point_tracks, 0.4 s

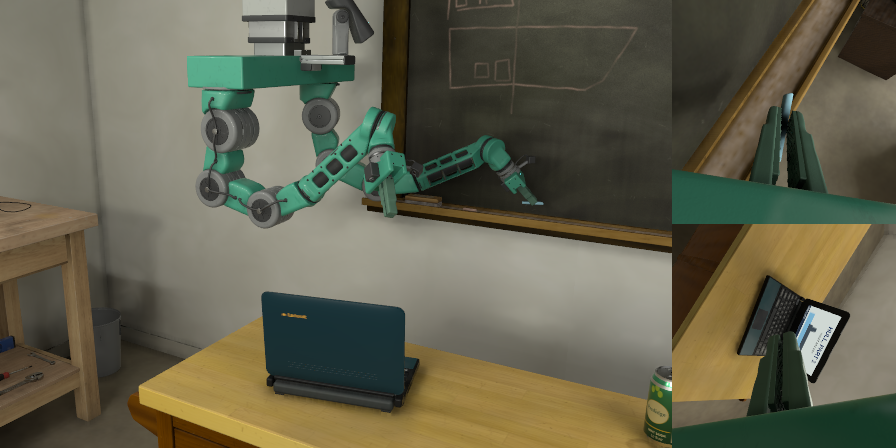R 121 -13 1453, 9 89 -45, 44 -44 -78, 2. L 659 -68 2189, 67 71 19, -18 41 -89, 9. Base. Camera 634, 1 -97 -26
0: (383.4, 170.3, 1.507)
1: (387.7, 219.2, 1.462)
2: (392.9, 214.6, 1.445)
10: (512.0, 176.1, 2.166)
11: (535.0, 204.2, 2.176)
12: (534.2, 200.8, 2.202)
base: (0.000, 0.000, 0.000)

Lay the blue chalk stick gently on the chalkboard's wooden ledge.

0: (383.8, 170.0, 1.507)
1: (387.6, 219.3, 1.464)
2: (393.6, 214.0, 1.443)
10: (512.2, 176.4, 2.170)
11: (535.1, 204.2, 2.182)
12: (534.4, 201.2, 2.205)
